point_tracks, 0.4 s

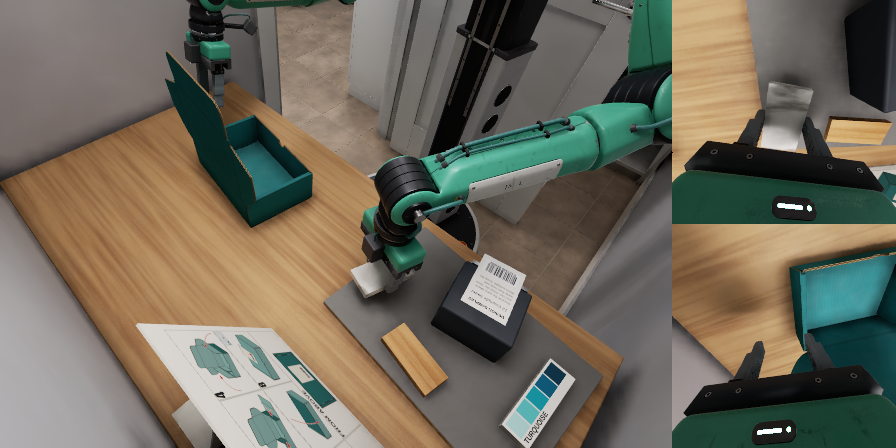R -280 -287 856, -14 78 62, 64 55 -54, 60. L 82 84 675, -6 62 79, 46 72 -53, 55. Base. Camera 642, 6 -62 -78
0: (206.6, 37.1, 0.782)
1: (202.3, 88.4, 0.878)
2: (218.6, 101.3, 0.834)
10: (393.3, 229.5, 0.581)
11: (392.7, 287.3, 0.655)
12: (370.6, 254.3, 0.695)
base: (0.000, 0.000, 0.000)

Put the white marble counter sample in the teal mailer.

0: (206.9, 37.0, 0.782)
1: (202.5, 88.3, 0.878)
2: (218.8, 101.2, 0.834)
10: (367.1, 186.8, 0.576)
11: (362.6, 249.1, 0.651)
12: (355.0, 219.6, 0.690)
